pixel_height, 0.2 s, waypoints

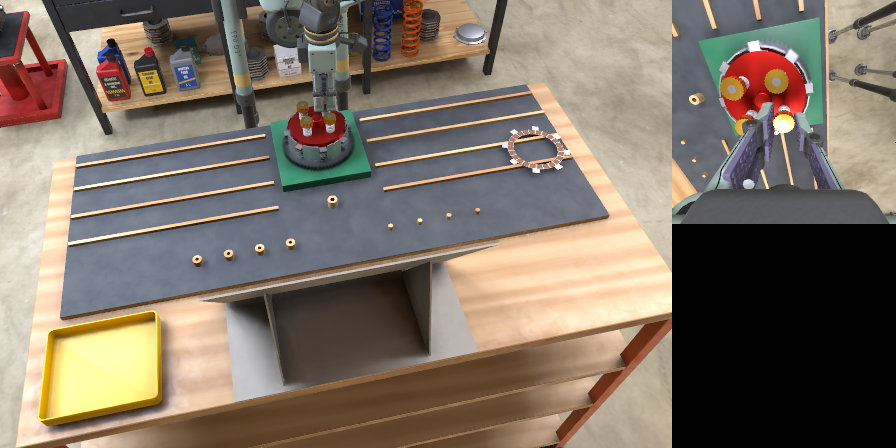R -46 783 937, 0 100 0, -3 0 100, 24. Base. Camera 926, -2 79 61, 100 3 0

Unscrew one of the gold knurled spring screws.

R324097143500485500513 B500500500
